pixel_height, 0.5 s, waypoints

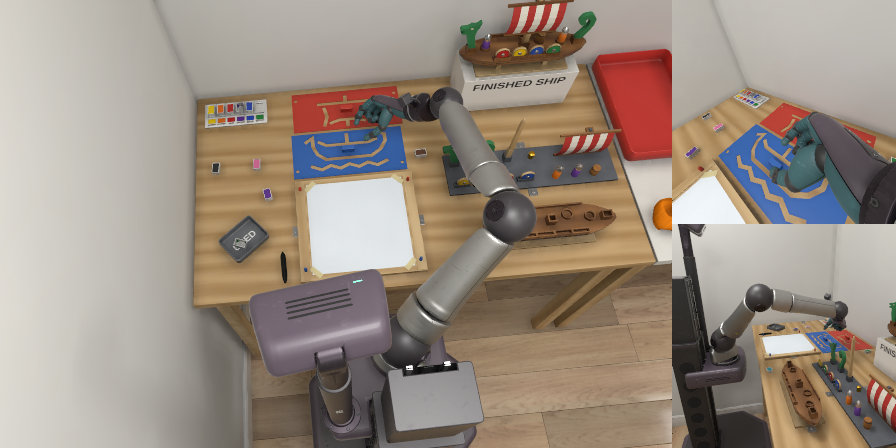R 31 1186 824, -63 71 -32, -46 0 89, 23, tips 15 21 124, 15 73 125, 7 44 74, -10 40 66, -21 39 60. Base. Camera 1283, -3 91 42, 100 3 0

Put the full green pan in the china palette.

R413086106512542458499t500501500i500499500m500500500r500500500l500500500
